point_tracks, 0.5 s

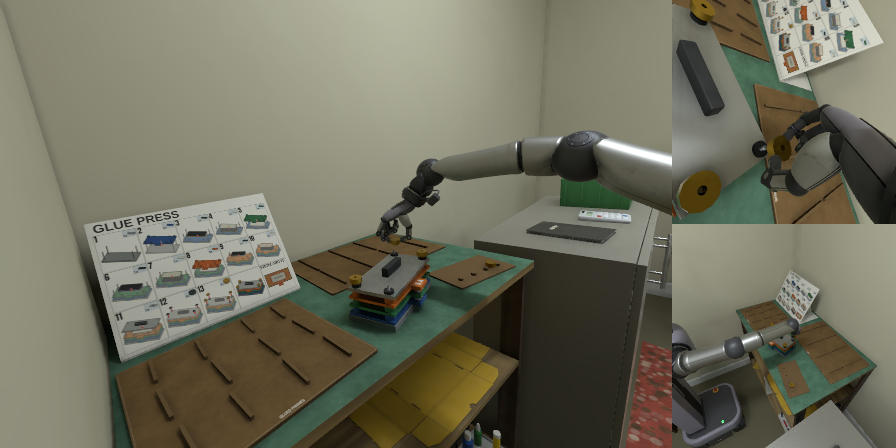R 157 50 801, 10 97 23, -97 5 22, 13, tips 14 21 91, 14 56 92, 5 38 53, -9 36 47. Base. Camera 366, -10 -97 -24
0: (391.5, 197.2, 0.773)
1: (400.5, 241.5, 0.798)
2: (387.7, 241.9, 0.805)
3: (0.014, 0.021, 0.091)
4: (0.014, 0.056, 0.092)
5: (0.005, 0.038, 0.053)
6: (-0.009, 0.036, 0.047)
base: (0.000, 0.000, 0.000)

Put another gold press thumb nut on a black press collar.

0: (389.7, 197.0, 0.772)
1: (396.1, 241.4, 0.797)
2: (388.4, 241.7, 0.801)
3: (0.014, 0.025, 0.089)
4: (0.015, 0.051, 0.090)
5: (0.005, 0.037, 0.053)
6: (-0.008, 0.035, 0.047)
